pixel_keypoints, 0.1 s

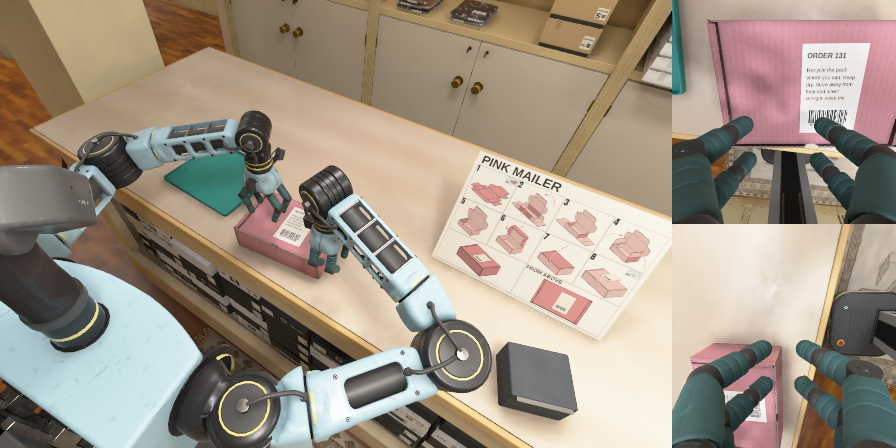R -7 71 777, 4 56 83, -44 75 -48, 20, tips 19 -18 131, 19 18 131, -19 17 131, -19 -18 131. L -169 -39 902, -2 66 76, 89 35 -28, 52, tips 18 34 131, 19 -34 131, -19 -34 131, -19 33 131. Base. Camera 1701, 2 -66 -75

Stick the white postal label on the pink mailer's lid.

R492501501500537501491559501i500500500m500500500r500500500 L385396497406460498385448495t500500500i500501500m500500500r500500500 B500500500
